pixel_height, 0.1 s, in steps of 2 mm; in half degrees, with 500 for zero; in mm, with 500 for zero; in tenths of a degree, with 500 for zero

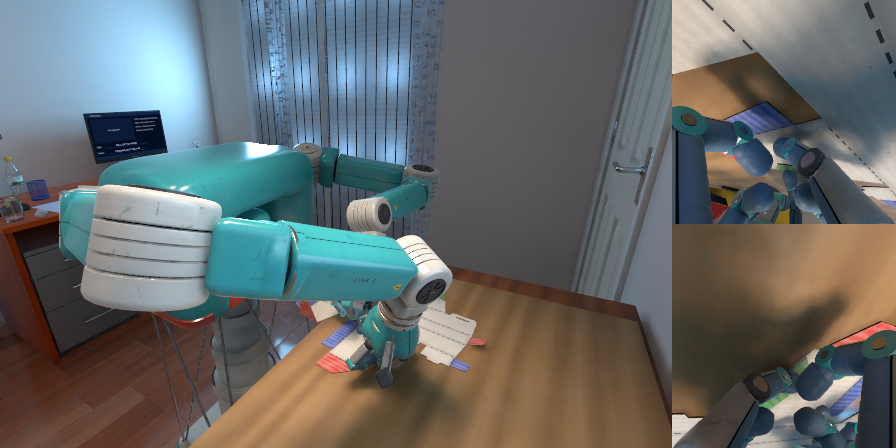R 57 407 450, -17 94 30, -47 -34 81, 0, tips 0 9 117, 19 0 91, 0 19 91, -19 0 91. L 35 399 533, -11 85 -52, 49 50 71, 4, tips 0 -2 123, 19 0 91, 0 -19 91, -19 0 91. Base. Camera 1220, -1 34 94, 100 3 0

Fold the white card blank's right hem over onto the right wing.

R377367401499500501528t500468514i501500500m500500500r500500500 L361331405502500500526t500526509i500500500m500500500r500500500 B500500500
